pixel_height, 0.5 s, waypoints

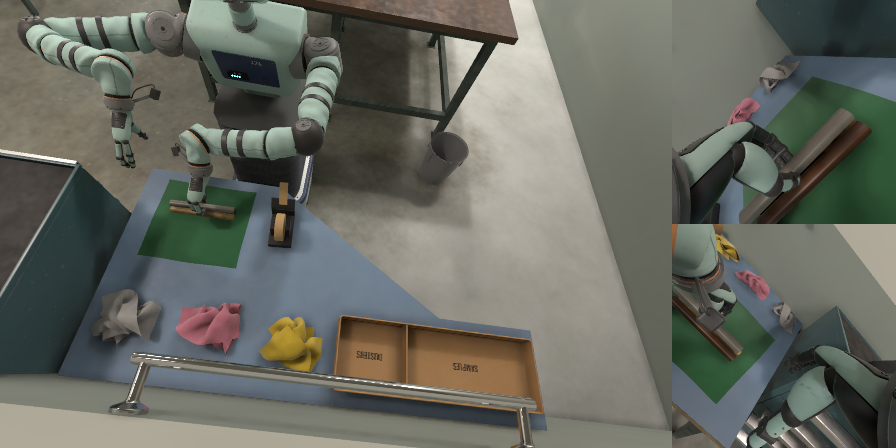R -471 728 549, 0 100 0, -12 0 -99, 81, tips 13 -10 103, 18 89 104, 3 90 105. L -309 836 444, 0 100 0, 9 0 100, 14, tips 12 -26 104, 17 -52 104, 3 -52 105. Base. Camera 875, 10 90 43, 99 -11 0

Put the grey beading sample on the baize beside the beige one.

R137149147t500500500i500500500m500500500 L202206031500501500486t500485496i500508497m500507497
